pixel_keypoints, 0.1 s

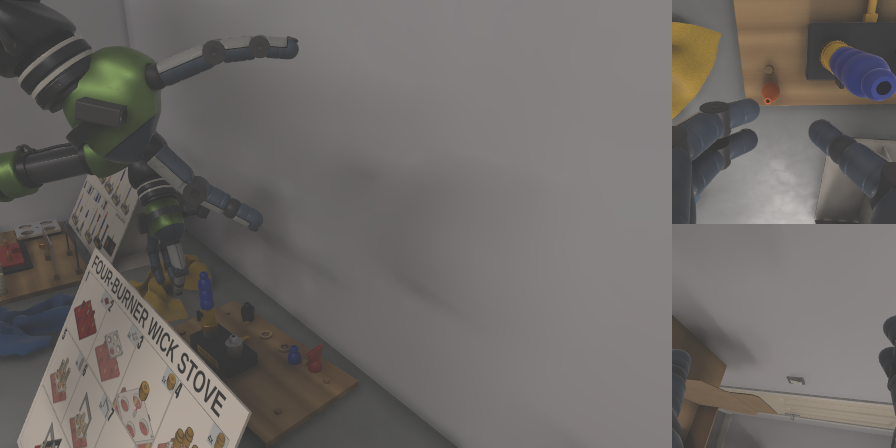R -62 -74 426, 97 18 18, 23 -91 -34, 126, tips 0 -75 146, 12 74 147, -12 74 147. L -286 98 885, -1 92 40, 61 33 -73, 34, tips 0 26 145, 12 -25 147, -12 -25 146. Base. Camera 562, 0 -93 -37

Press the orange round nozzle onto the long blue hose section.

R278320501410486500443234501t500500500i500500500m500500500 L320526532335625531323610523t500500500i500500500m500500500 B500500500
